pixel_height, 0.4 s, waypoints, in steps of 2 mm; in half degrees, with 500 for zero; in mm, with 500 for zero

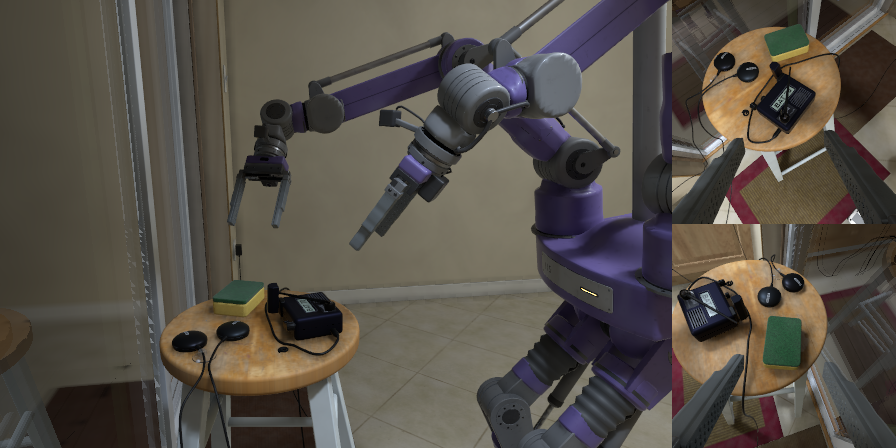R -160 226 924, -15 76 -63, -97 0 23, 80. L 53 194 706, -51 82 25, 46 2 89, 80. Camera 1110, 0 25 97, 100 0 0

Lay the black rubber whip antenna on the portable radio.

done
